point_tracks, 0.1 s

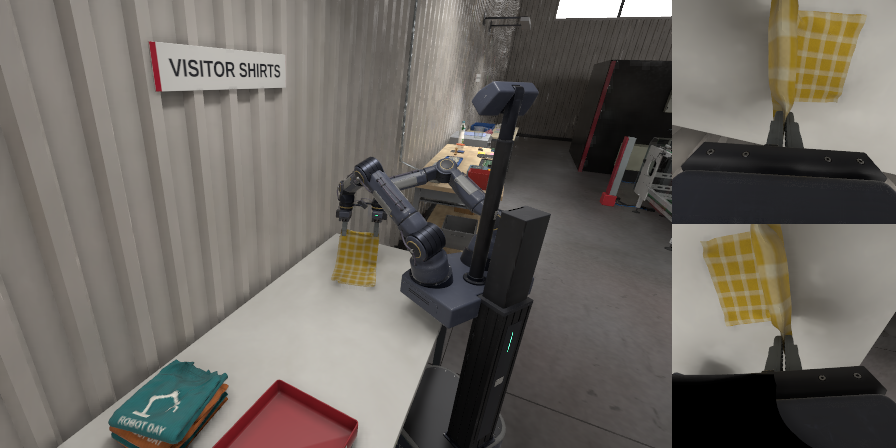R 192 47 1734, -5 95 29, 18 -28 94, 3. L 41 44 1750, -6 96 29, -17 27 -95, 3. Base. Camera 889, 4 -92 -39
0: (377.1, 208.7, 1.699)
1: (374.7, 233.6, 1.723)
2: (375.1, 232.1, 1.745)
10: (345.1, 208.2, 1.715)
11: (343.0, 232.9, 1.739)
12: (343.7, 231.5, 1.761)
base: (0.000, 0.000, 0.000)

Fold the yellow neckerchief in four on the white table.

0: (377.2, 211.3, 1.723)
1: (374.7, 235.9, 1.746)
2: (375.1, 234.2, 1.771)
10: (345.1, 210.8, 1.736)
11: (343.2, 235.1, 1.761)
12: (343.9, 233.6, 1.783)
